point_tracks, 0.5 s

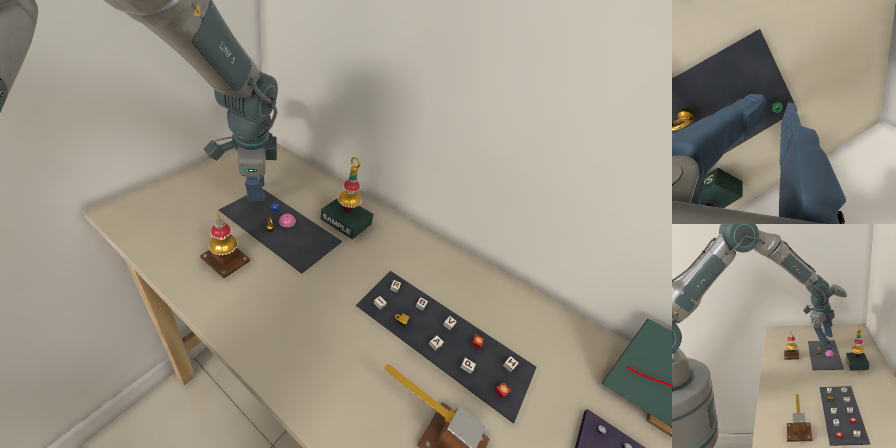R -174 -88 764, -14 49 86, -8 -87 48, 24. Camera 503, 10 -74 -66
0: (251.7, 145.8, 0.660)
1: (255.3, 191.2, 0.753)
2: (255.9, 174.7, 0.775)

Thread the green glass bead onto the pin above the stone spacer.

0: (252.8, 149.1, 0.668)
1: (256.2, 193.5, 0.761)
2: (256.7, 177.1, 0.782)
